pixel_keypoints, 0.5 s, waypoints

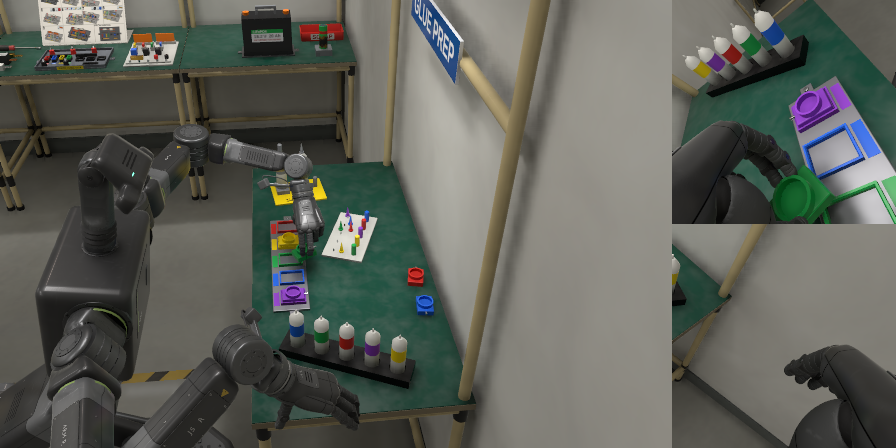R -35 322 1034, 0 80 59, 98 -12 16, 96, tips 15 -12 123, 21 106 124, 4 106 125, -13 107 122, -28 104 102. L -88 64 1714, 1 80 60, -25 -58 78, 34, tips 15 -20 124, 24 -69 126, 6 -69 125, -10 -42 56, -22 -41 51. Base. Camera 1898, 0 -80 -60

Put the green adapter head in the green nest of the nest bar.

R477715500 L451479515455525511451538518t502483496i499510498m500505499r500499499l500500500 B500500500
